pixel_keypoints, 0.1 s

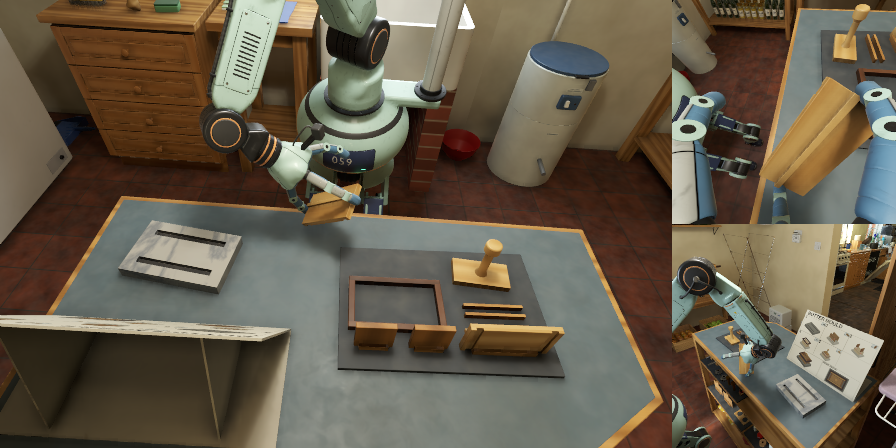R -3 -73 816, 75 37 55, -24 93 -29, 142, tips 0 -78 146, 81 39 141, -81 39 141. Base. Camera 655, 3 -68 -73

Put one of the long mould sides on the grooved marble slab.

R451405506516391473491497502t500499500i480496507m521496508 B500500500
